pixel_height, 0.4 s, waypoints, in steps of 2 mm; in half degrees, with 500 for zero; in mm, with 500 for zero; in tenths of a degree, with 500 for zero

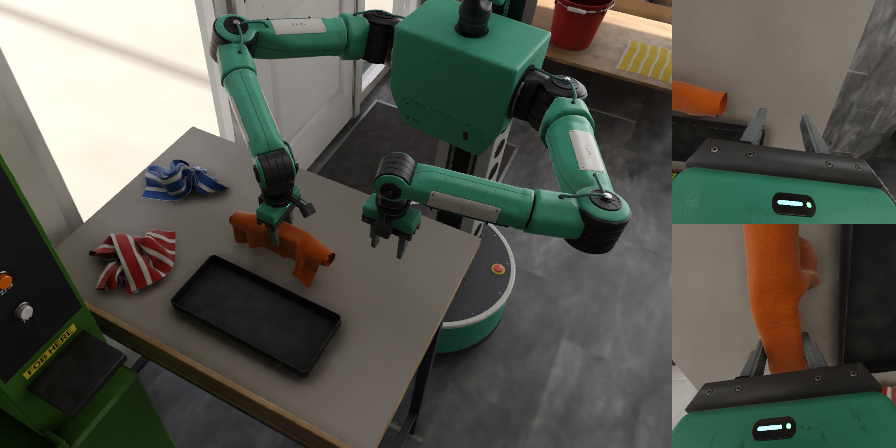R -128 1059 914, 0 100 1, -50 1 -87, 49. L 112 981 808, 0 100 0, 86 0 -50, 50. Base. Camera 1941, 0 75 66, 100 0 0

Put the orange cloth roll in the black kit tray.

R280233442499501500496 L387246480 B500500500
